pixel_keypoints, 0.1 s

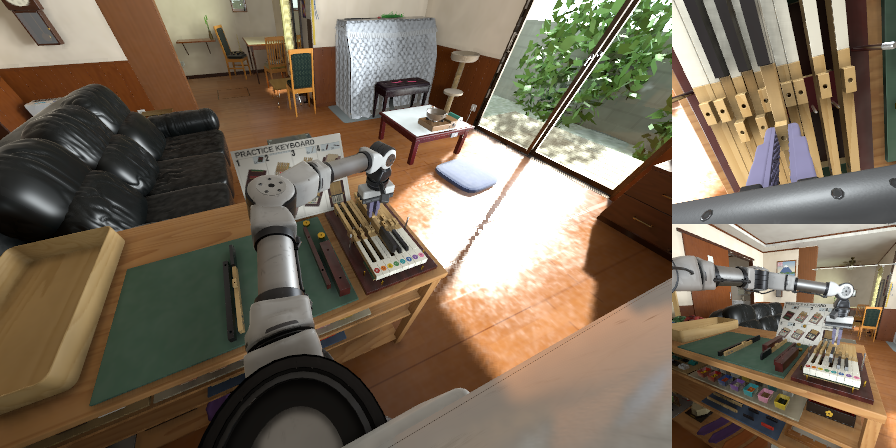R 130 -41 802, 0 70 72, -94 25 -24, 11. Base. Camera 660, 0 -69 -72

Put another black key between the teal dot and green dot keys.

R539441500537481499532483502 B500500500
